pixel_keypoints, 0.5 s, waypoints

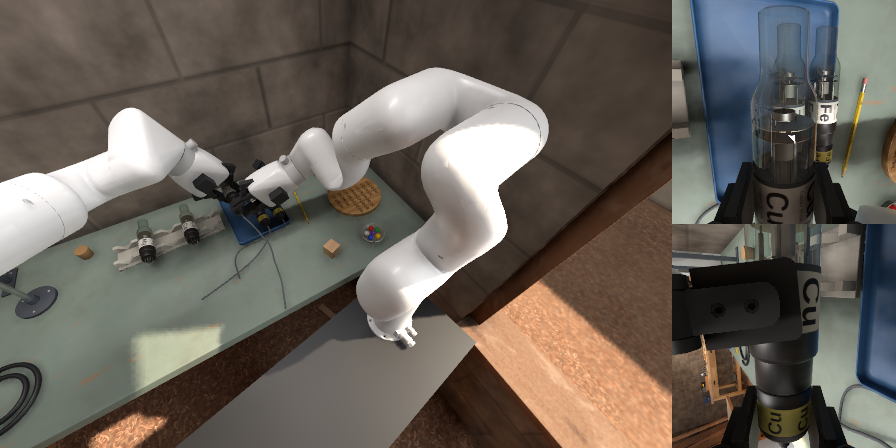R -242 -47 699, -83 55 14, 39 38 84, 31. L -297 -91 722, 30 32 90, 77 -63 -3, 37. Camera 650, 0 -62 -78

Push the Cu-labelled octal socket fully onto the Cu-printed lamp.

R443433498404469516409475480 L354414497392444499387451497
